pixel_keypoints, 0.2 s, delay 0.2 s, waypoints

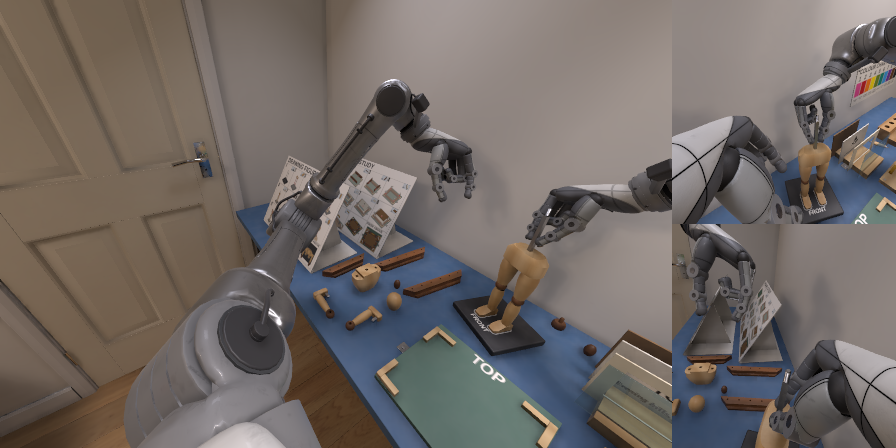R 404 25 496, -43 78 45, -8 -53 85, 0, tips 17 40 134, 18 61 136, 7 48 68, -11 47 60. L 254 -65 525, 14 99 2, -96 14 -22, 26, tips 14 -21 134, 16 -81 136, 7 -47 80, -11 -44 71. Base. Head 55 30. Camera 540, 0 -86 -51

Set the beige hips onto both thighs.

R773412460721500456710488472t499494501i499507499m500499508r500497507 L610369500607454499628451501t500500500i500500500m500500500r499500499 B500500500 E499500
